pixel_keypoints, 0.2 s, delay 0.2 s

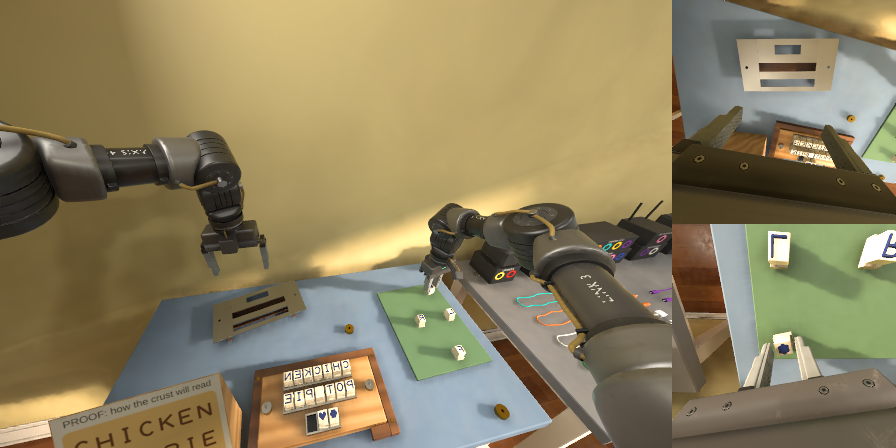R 341 220 802, 0 84 54, -90 23 -36, 31. L -240 108 568, 0 84 54, 98 -10 16, 110. Base. Camera 659, 0 -84 -54

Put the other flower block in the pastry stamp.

R601555507598589506587596506 L393503500 B500500500
